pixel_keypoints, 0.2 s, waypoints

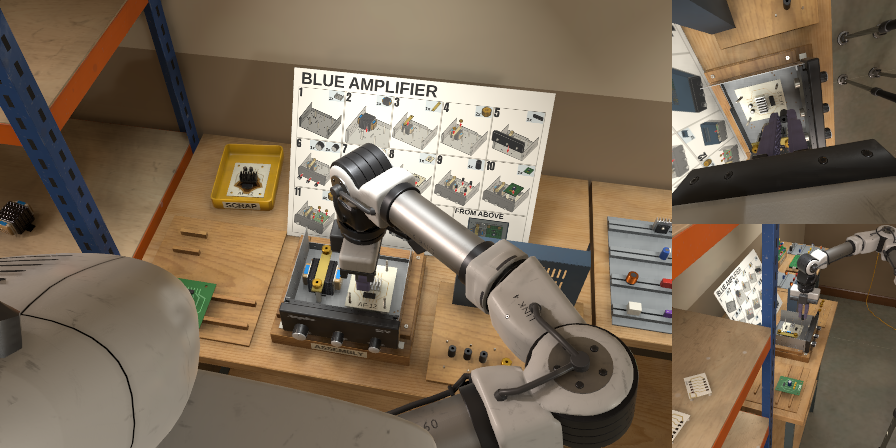R 43 81 1010, 5 63 77, -20 76 -61, 11. Base. Camera 961, -4 -63 -77

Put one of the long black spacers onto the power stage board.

R512504517516568514513589517 B500500500
